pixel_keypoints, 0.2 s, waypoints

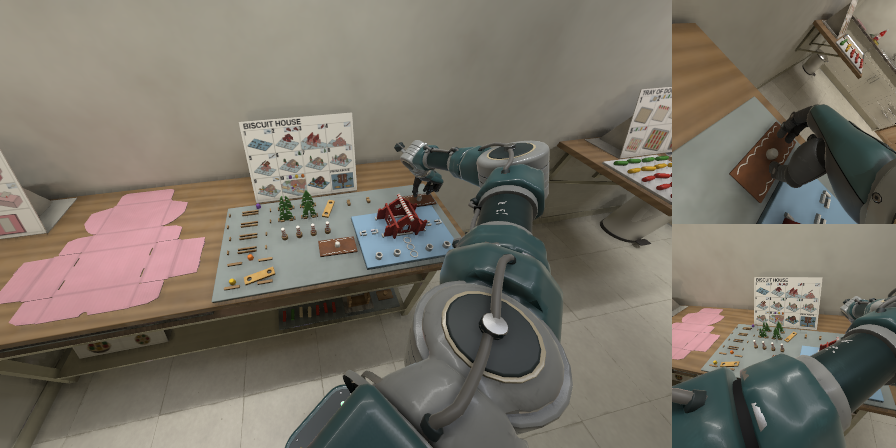R 330 -123 866, 0 66 76, 90 -32 28, 37, tips 15 21 124, 24 72 125, 6 73 125, -10 40 66, -22 39 60. Base. Head -43 49. Camera 631, 0 -66 -75

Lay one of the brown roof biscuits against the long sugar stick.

R592420520578460521587455516t500506500i500495500m500494500r500500499l500500500 B500500500 E500500
